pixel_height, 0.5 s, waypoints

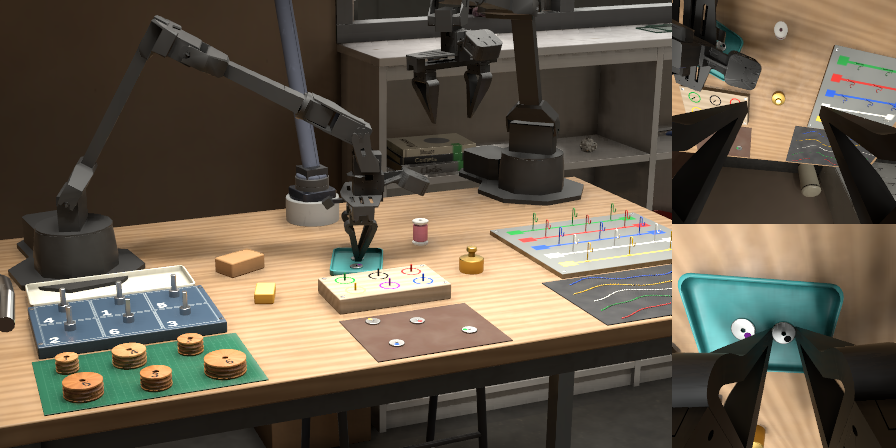R 32 594 1765, 0 100 0, -7 0 100, 20. L 184 365 1784, 4 100 0, 89 -3 45, 66. Camera 611, 0 29 96, 100 1 0

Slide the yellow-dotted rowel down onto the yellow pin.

R359252016500500500515 L452113246
